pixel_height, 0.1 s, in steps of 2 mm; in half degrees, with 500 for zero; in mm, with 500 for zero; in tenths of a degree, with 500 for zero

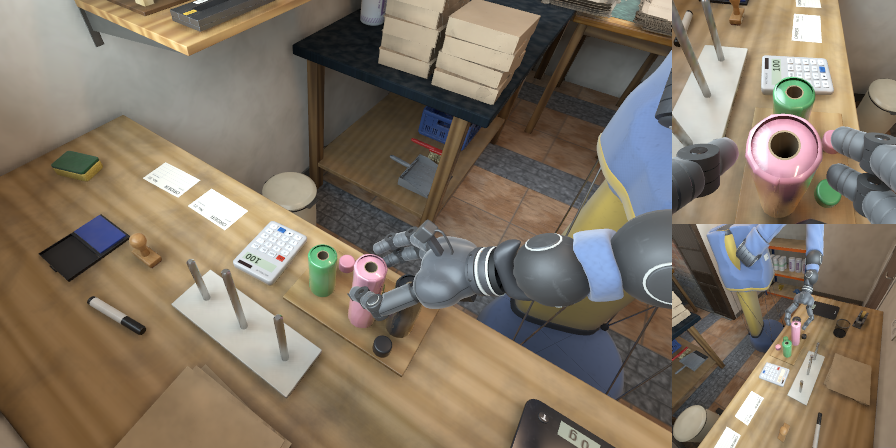R 81 504 327, -62 67 40, 55 0 84, 68, tips 0 -46 176, 15 44 178, -15 44 178. Base. Camera 1572, 3 76 65, 100 -4 0

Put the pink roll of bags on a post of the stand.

R370276526500500500501t500500500i500500499m500500499 B500500500
